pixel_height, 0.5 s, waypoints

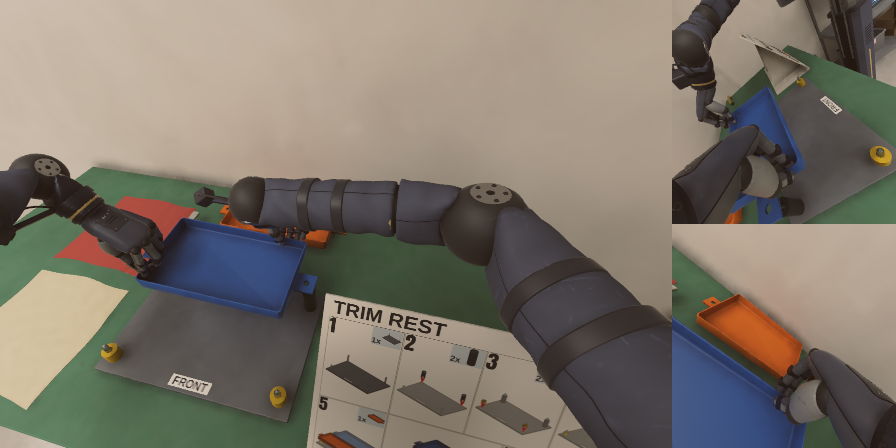R -113 494 453, 0 100 0, 22 0 98, 0, tips 15 38 124, 21 51 125, 5 51 125, -12 51 122, -28 49 109. L -377 493 368, 0 100 0, -97 0 23, 0, tips 16 -38 124, 22 -51 126, 4 -52 125, -13 -51 121, -28 -49 109. Base. Head 3 45. Camera 617, 0 71 71, 100 0 0

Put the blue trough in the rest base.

R285238121500501500500t502519492i499494498m500493497r501495498l500500500 L146269121500500500501t504480492i499512495m500501500r501504498l501500500 B500500500
